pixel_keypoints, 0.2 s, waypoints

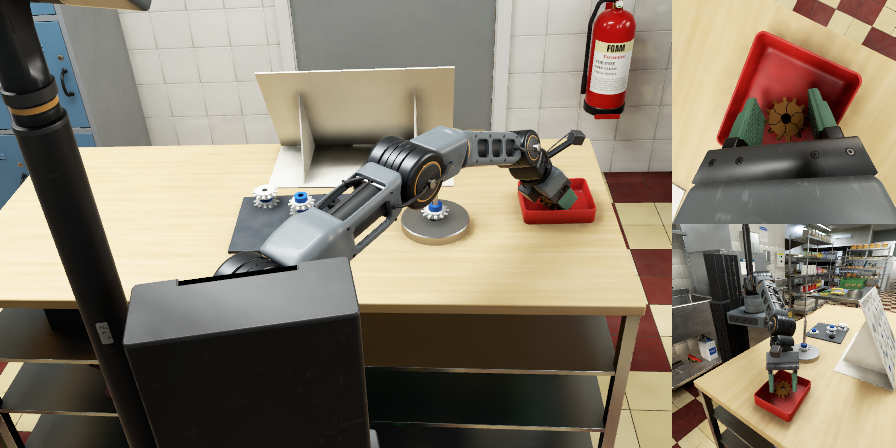R 452 -60 1540, 60 43 67, 49 46 -74, 55. Base. Camera 1747, -8 -81 -57

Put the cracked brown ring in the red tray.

R693414501706446498729467503 B500500500
